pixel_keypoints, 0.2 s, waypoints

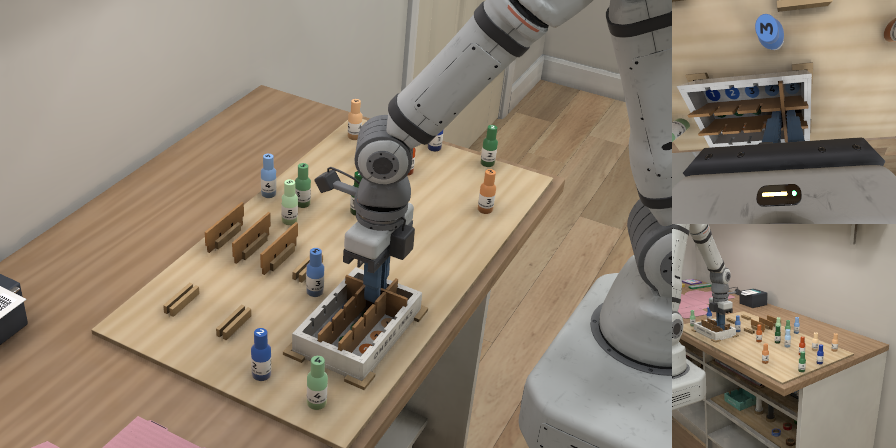R 55 91 1336, -3 82 57, 51 -48 71, 8. Camera 894, 3 -82 -58

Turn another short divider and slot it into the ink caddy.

R544471491533588490545570493
